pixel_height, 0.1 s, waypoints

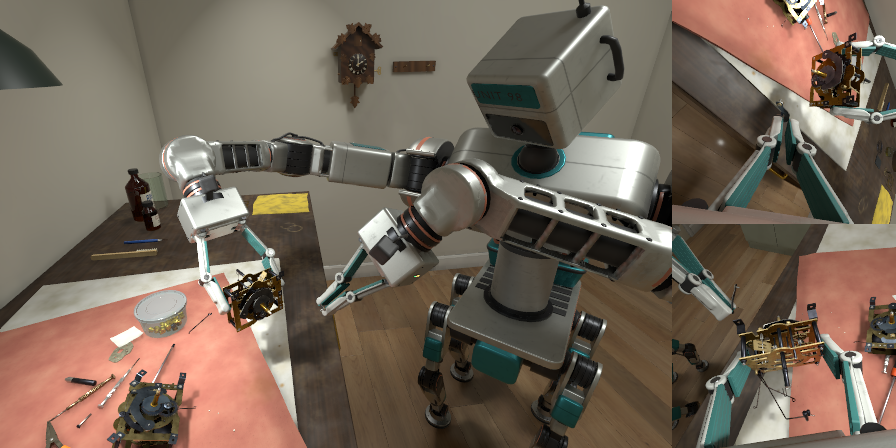R -149 337 482, 46 72 -52, -75 -1 -67, 87. L -16 348 463, -66 74 13, -47 -55 70, 6. Camera 468, -1 41 91, 100 2 0

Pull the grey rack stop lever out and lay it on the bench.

R242290132500521500491 L327306119519475495494
